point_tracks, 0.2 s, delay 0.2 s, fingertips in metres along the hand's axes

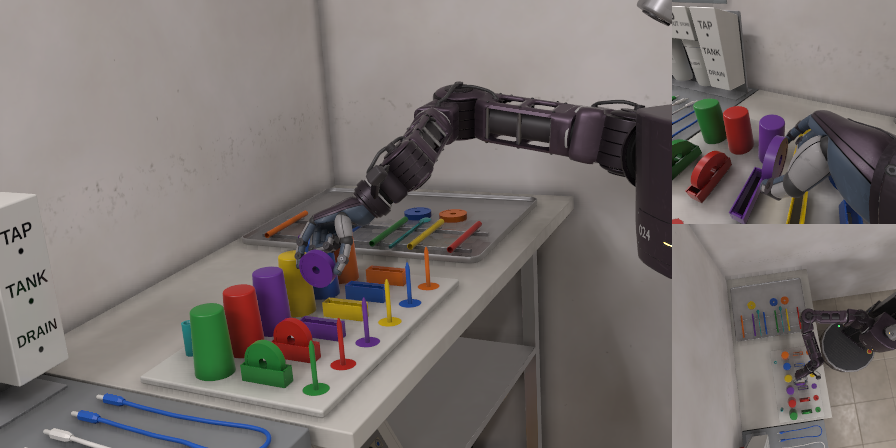R -26 62 1338, -26 94 -23, -87 -12 48, 36, tips 13 6 104, 12 71 105, 5 38 53, -9 36 47, -18 35 43. Base. Camera 555, -9 -95 -29
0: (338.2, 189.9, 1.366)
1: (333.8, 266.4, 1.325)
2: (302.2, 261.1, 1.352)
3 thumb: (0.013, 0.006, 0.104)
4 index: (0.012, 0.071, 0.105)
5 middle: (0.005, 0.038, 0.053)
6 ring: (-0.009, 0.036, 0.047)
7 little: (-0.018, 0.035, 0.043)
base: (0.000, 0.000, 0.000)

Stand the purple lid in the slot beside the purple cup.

0: (337.2, 217.3, 1.351)
1: (328.9, 292.2, 1.302)
2: (305.5, 289.4, 1.321)
3 thumb: (0.013, 0.018, 0.104)
4 index: (0.014, 0.060, 0.105)
5 middle: (0.005, 0.037, 0.053)
6 ring: (-0.009, 0.036, 0.046)
7 little: (-0.018, 0.034, 0.043)
